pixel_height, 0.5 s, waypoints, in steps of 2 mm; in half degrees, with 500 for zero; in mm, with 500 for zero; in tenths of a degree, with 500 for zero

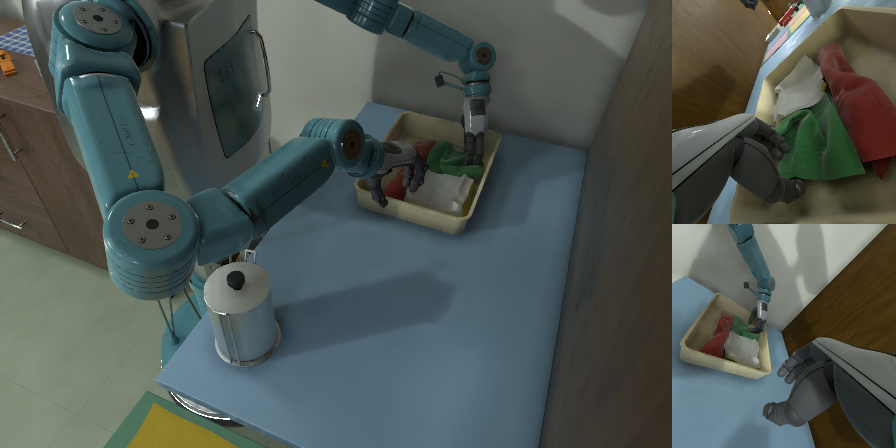R 102 580 678, 17 98 12, 80 -21 57, 42, tips 15 18 125, 21 75 125, 4 75 125. L 325 759 1025, 7 100 -3, 1 3 100, 44, tips 15 -17 124, 21 -76 125, 4 -76 125. Base. Camera 1582, 0 70 72, 100 0 0

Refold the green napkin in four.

R395190500500499500501t500500500i500500500m500500500 L468155410t500500500i500500500m500500500 B500500500
